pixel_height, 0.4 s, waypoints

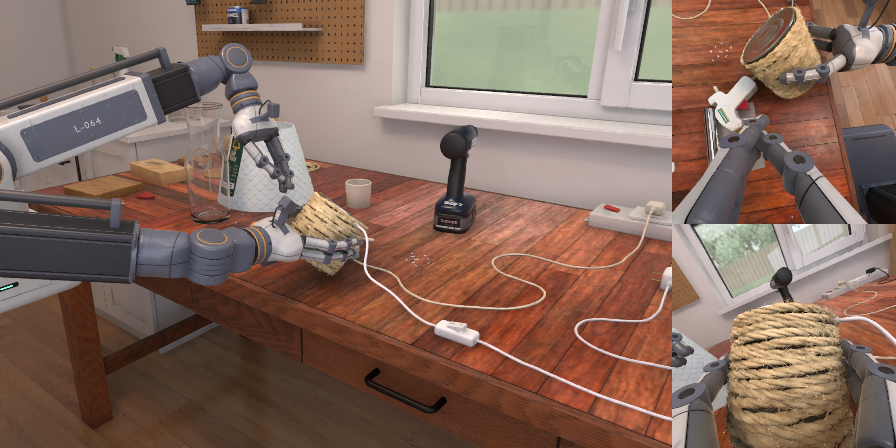R -23 331 921, 66 9 74, 69 33 -65, 110, tips 0 -62 147, 12 65 147, -12 66 147. L -122 276 1033, 33 86 -38, -74 -1 -67, 0, tips 0 -26 139, 12 -25 157, -12 -23 155. Camera 422, 0 33 94, 100 0 0

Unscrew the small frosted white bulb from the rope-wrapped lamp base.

R308232082513490464485t500525502i500480503m500480503 Lt500493493i500506500m500505501
